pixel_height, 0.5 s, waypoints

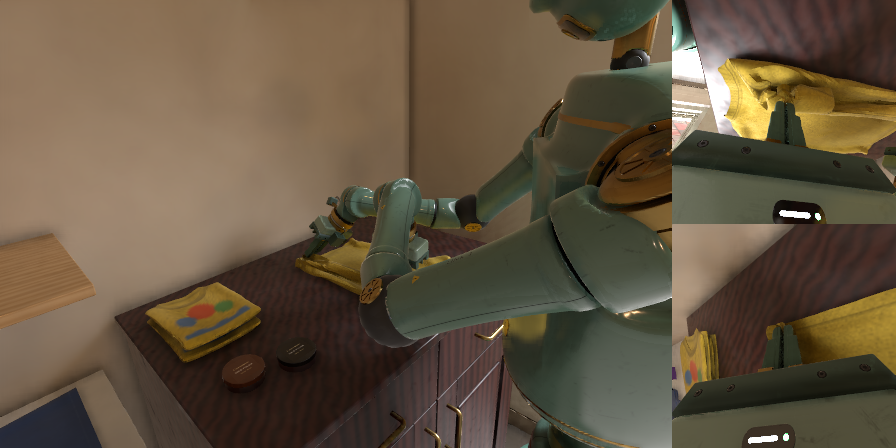R -99 446 986, -66 73 15, 65 45 62, 3. L 120 421 759, 8 97 25, -71 -12 69, 2. Base. Camera 487, -2 35 94, 100 6 0

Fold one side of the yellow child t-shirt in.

R311254035500500500502 L403283050500500499498 B500500500
